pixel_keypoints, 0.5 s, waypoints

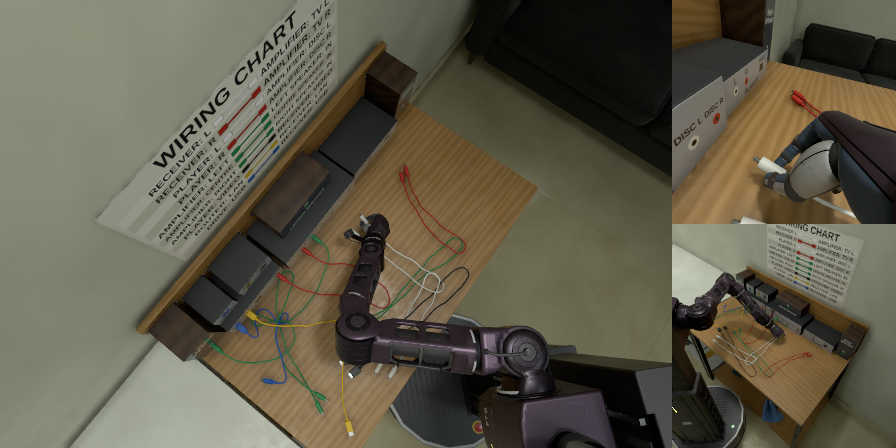R 89 -8 1238, -35 -13 93, 70 -69 17, 2, tips 15 28 105, 13 49 106, 6 36 55, -8 34 49, -18 34 44. Base. Camera 1240, 0 -24 -97

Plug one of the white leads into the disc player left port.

R552485493531481494534477493t500509497i501491497m500501500r500501499l500501499 B500500500
